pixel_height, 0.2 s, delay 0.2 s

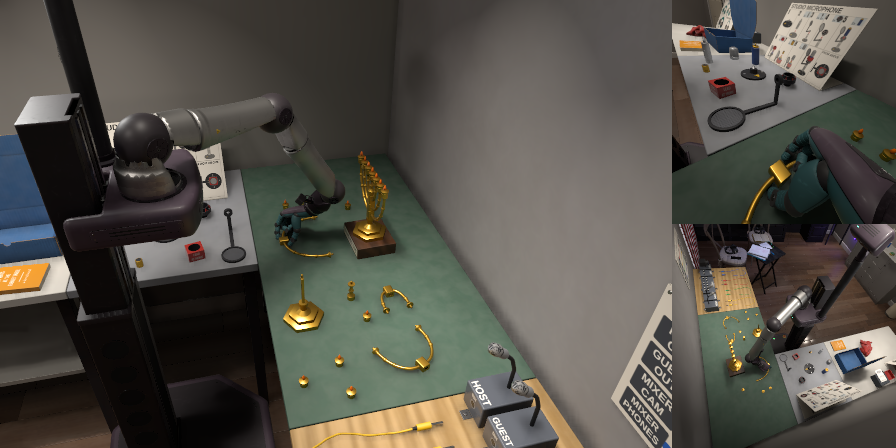R -160 1008 1335, -29 90 -33, -74 0 67, 26, tips 15 18 124, 15 75 125, 6 44 74, -10 40 66, -21 39 60. Base. Camera 1024, 0 58 82, 100 0 0

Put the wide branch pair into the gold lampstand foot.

R283238015500500500492t500506500i500493500m501500500r500500500l500500500
